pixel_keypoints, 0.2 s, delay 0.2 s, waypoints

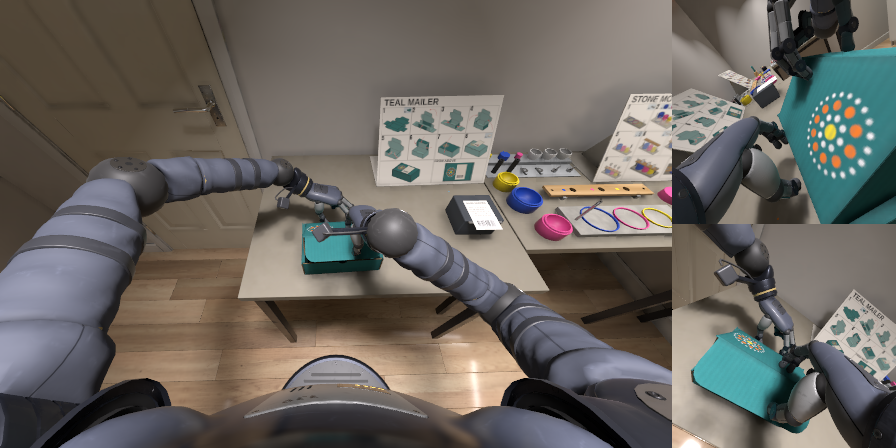R 42 35 549, -9 56 83, -7 -83 55, 54, tips 15 12 124, 24 81 125, 6 81 125, -10 40 66, -22 39 59. L 3 -13 699, 27 67 69, -96 16 22, 54, tips 15 -12 124, 24 -81 126, 7 -81 125, -10 -40 66, -22 -39 59. Base. Head 0 53. Camera 605, 0 -60 -80

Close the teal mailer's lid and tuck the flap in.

R524478537517535546515500530t499502500i500500500m500500501r500500499l500500500 L488448500491495499510490502t500500500i500500499r500500500l500500500 B500500500 E501500
